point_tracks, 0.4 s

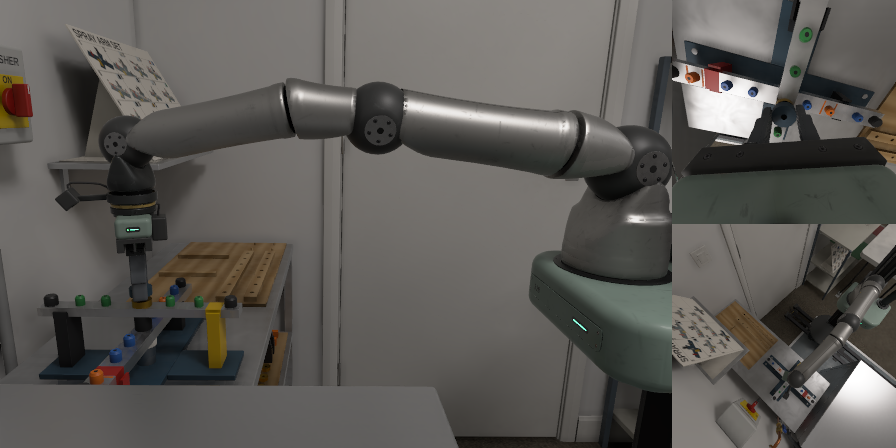R -304 99 738, -1 97 23, -34 -22 91, 33. Base. Camera 403, 1 -97 -23
0: (133.0, 211.4, 0.711)
1: (138.8, 292.9, 0.714)
2: (139.9, 281.4, 0.763)
base: (0.000, 0.000, 0.000)

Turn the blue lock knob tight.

0: (133.0, 210.6, 0.711)
1: (135.8, 294.2, 0.706)
2: (142.5, 279.0, 0.770)
